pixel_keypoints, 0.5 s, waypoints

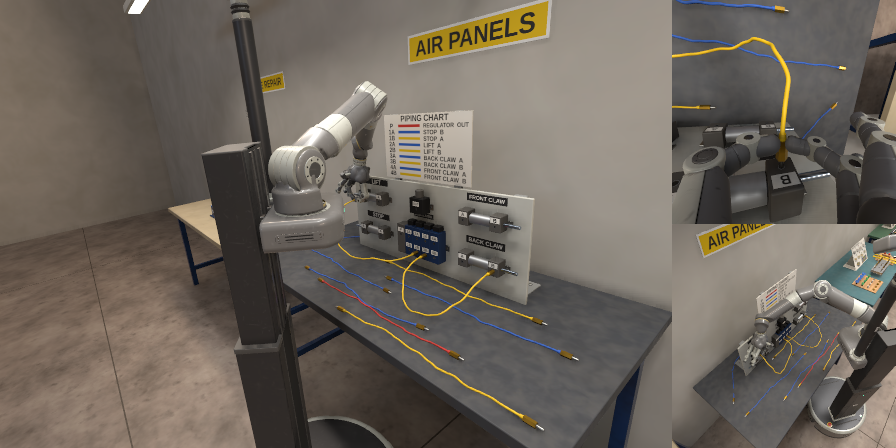R 87 -113 1682, -9 87 48, -60 -43 67, 5, tips 0 -17 158, 30 94 176, 0 12 161, -30 105 172. Base. Camera 701, -10 -95 -31

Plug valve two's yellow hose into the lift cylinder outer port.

R522427503519463506518461500t500517489i500501500m500471478r500504497 B500500500
